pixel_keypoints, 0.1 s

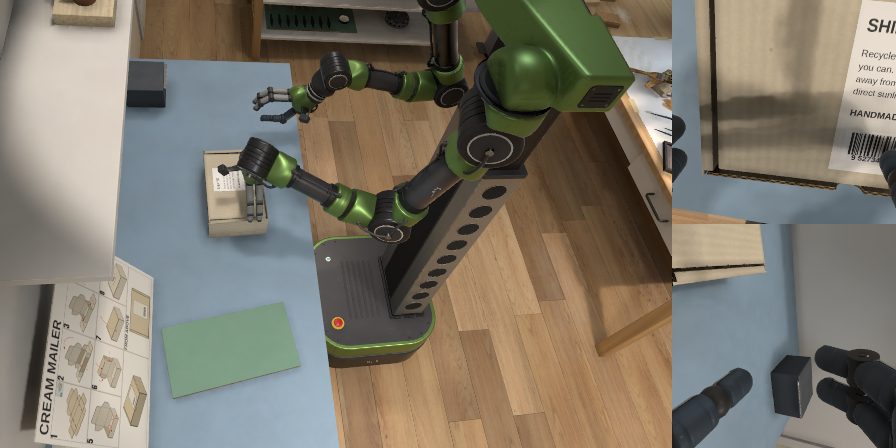R -202 -310 1522, -97 23 12, -22 -46 -86, 40, tips 0 -29 146, 12 28 146, -12 28 147. L -220 -76 1449, -15 57 81, -19 -82 54, 125, tips 0 72 146, 12 -70 147, -12 -71 147. Base. Camera 1313, 17 -52 -84

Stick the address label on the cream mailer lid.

R468313500430341502422318497t500500500i500500500m500500500 L421414465414427467420496466t500500500i500500500m500500500 B500500500
